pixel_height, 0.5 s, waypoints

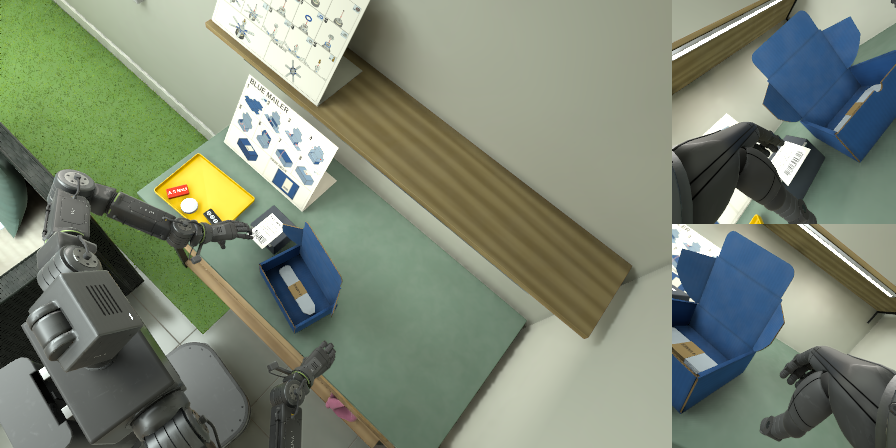R 114 1369 228, 13 93 35, 72 -34 61, 52, tips 12 7 105, 18 71 105, 3 71 105, -10 72 102, -23 74 92. L -149 1377 571, 32 94 11, -89 34 -30, 81, tips 13 9 104, 18 -88 105, 3 -88 105, -11 -88 102, -24 -87 86. Base. Camera 1505, 11 90 42, 99 -12 0

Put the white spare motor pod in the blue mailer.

R316351137500500500500i500500500m500500500r500500500l500500500 L192202098495532531500t500500500i500500500m500500500r500500500l500500500
